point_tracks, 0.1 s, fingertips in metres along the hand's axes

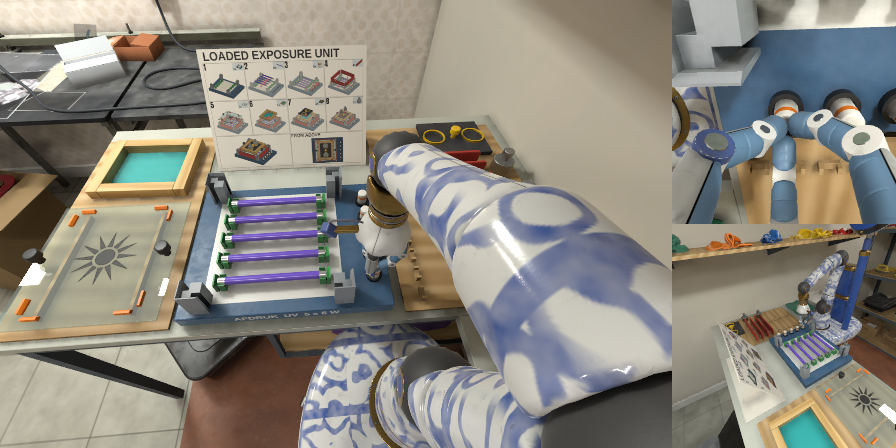R 77 77 563, -1 62 79, 46 -70 55, 4, tips 0 -6 147, 10 6 147, -10 6 147. Base. Head -5 53. Camera 580, 0 -60 -80
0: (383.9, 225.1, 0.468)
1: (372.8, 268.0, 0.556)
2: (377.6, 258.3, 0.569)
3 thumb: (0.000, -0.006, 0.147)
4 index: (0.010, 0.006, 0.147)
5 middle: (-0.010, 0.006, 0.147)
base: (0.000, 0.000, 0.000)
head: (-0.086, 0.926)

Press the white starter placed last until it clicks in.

0: (383.3, 230.7, 0.479)
1: (373.0, 271.3, 0.568)
2: (377.0, 263.2, 0.579)
3 thumb: (0.000, -0.002, 0.145)
4 index: (0.006, 0.004, 0.145)
5 middle: (-0.005, 0.003, 0.145)
head: (-0.088, 0.926)
